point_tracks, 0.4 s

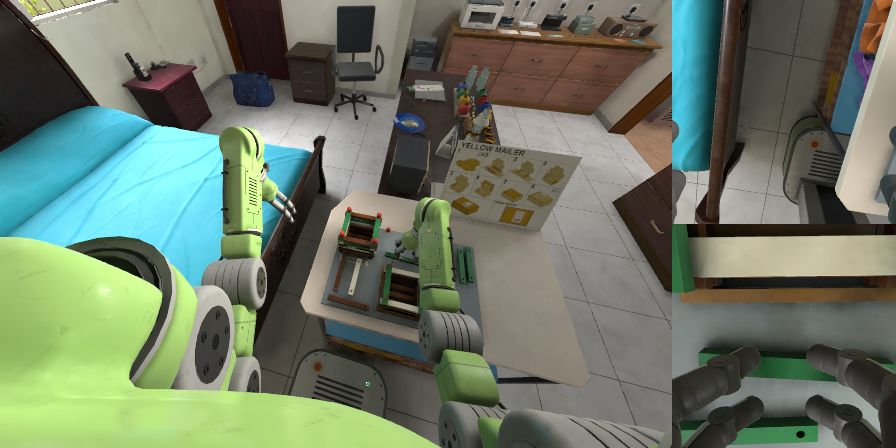R 263 116 817, 0 58 82, -97 -19 13, 28, tips 18 -22 147, 18 22 147, -18 22 146, -18 -22 147. L -213 -33 716, 0 58 81, 100 8 -6, 126, tips 18 74 147, 18 -74 147, -18 -74 147, -18 74 147. Base. Camera 778, 0 -58 -81
0: (417.1, 237.6, 0.720)
1: (413.9, 256.2, 0.814)
2: (400.5, 253.5, 0.821)
3: (0.018, -0.022, 0.147)
4: (0.018, 0.022, 0.147)
5: (-0.018, 0.022, 0.146)
6: (-0.018, -0.022, 0.147)
10: (257.6, 185.8, 0.618)
11: (290.8, 214.3, 0.712)
12: (246.0, 211.0, 0.720)
13: (0.018, 0.074, 0.147)
14: (0.018, -0.074, 0.147)
15: (-0.018, -0.074, 0.147)
16: (-0.018, 0.074, 0.147)
base: (0.000, 0.000, 0.000)

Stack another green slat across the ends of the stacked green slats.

0: (419.5, 238.3, 0.716)
1: (414.9, 253.5, 0.819)
2: (403.5, 257.8, 0.809)
6: (-0.018, -0.022, 0.146)
10: (257.8, 185.7, 0.618)
11: (290.9, 214.3, 0.712)
12: (246.1, 210.9, 0.720)
